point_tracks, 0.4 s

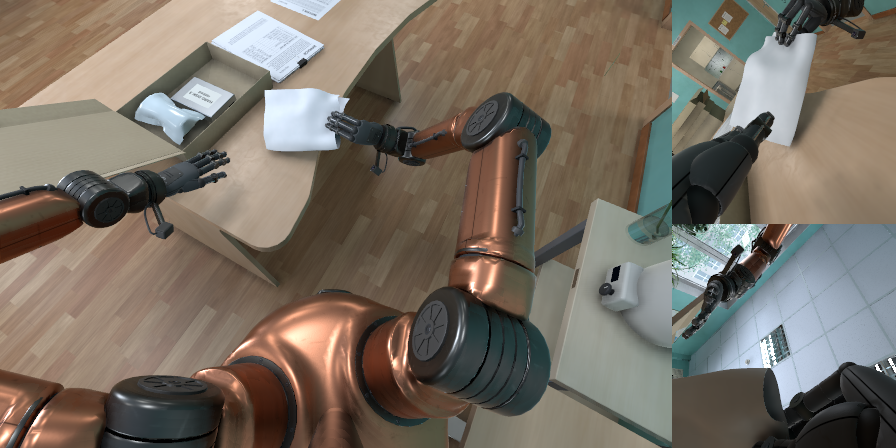R -11 -227 715, -89 -42 19, -31 25 -92, 0, tips 13 30 106, 18 42 105, 2 40 106, -11 38 102. L -279 -67 669, 11 28 96, -53 83 -18, 25, tips 47 -87 63, 22 -120 81, 4 -129 86, -15 -122 81. Camera 1403, 0 -44 -90
0: (378.1, 143.2, 0.692)
1: (331.6, 123.7, 0.724)
2: (328.7, 123.2, 0.706)
3: (0.013, 0.030, 0.106)
4: (0.018, 0.042, 0.105)
5: (0.002, 0.040, 0.106)
6: (-0.011, 0.038, 0.102)
10: (170.1, 166.3, 0.555)
11: (198.0, 200.1, 0.665)
12: (210.7, 183.1, 0.673)
13: (0.047, -0.087, 0.063)
14: (0.022, -0.120, 0.081)
15: (0.004, -0.129, 0.086)
16: (-0.015, -0.122, 0.081)

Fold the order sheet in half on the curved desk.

0: (376.4, 149.9, 0.704)
1: (332.0, 132.1, 0.746)
2: (329.4, 129.6, 0.727)
3: (0.013, 0.040, 0.103)
4: (0.017, 0.036, 0.104)
5: (0.003, 0.036, 0.104)
6: (-0.010, 0.038, 0.102)
10: (170.3, 166.3, 0.555)
11: (198.1, 200.0, 0.665)
12: (210.8, 183.1, 0.673)
14: (0.022, -0.121, 0.081)
15: (0.004, -0.128, 0.086)
16: (-0.015, -0.122, 0.082)
